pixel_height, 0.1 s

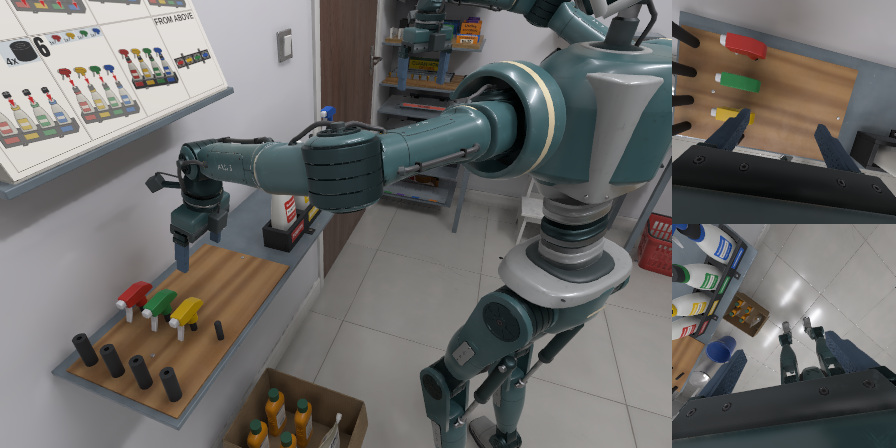R 212 256 995, 0 100 0, 87 0 49, 110. L -263 479 608, -24 97 9, 36 1 93, 90. Base. Camera 611, 0 56 83, 100 -1 0

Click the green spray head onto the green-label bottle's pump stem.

R421081355 L176268116500500500500 B500500500
